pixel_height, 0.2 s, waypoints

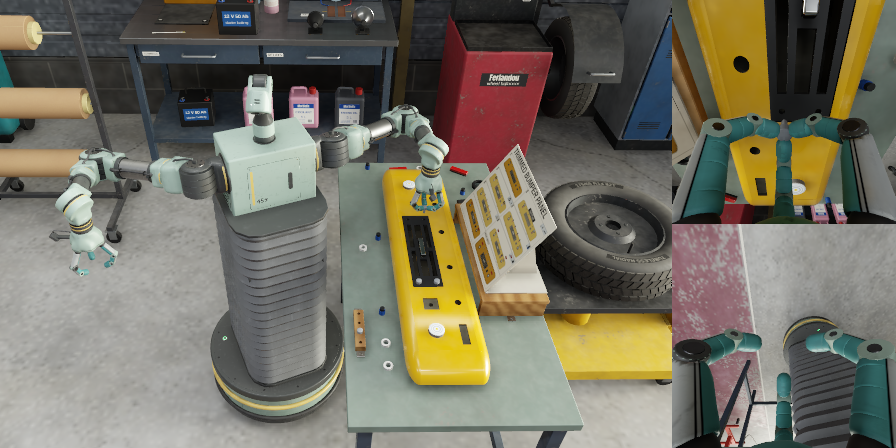R -699 1254 1260, 0 100 0, 49 0 87, 54, tips 0 -35 136, 30 17 136, -30 17 136. L 328 1266 1570, 0 100 0, -85 0 -52, 12, tips 0 14 132, 12 -7 132, -12 -7 132. Base. Camera 1382, 1 65 76, 100 -2 0

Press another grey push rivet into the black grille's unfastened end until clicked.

R095265128500500500501t500499500i500500500m500500500 L424207114501500500488t500486489i481511483m519512483 B500500500
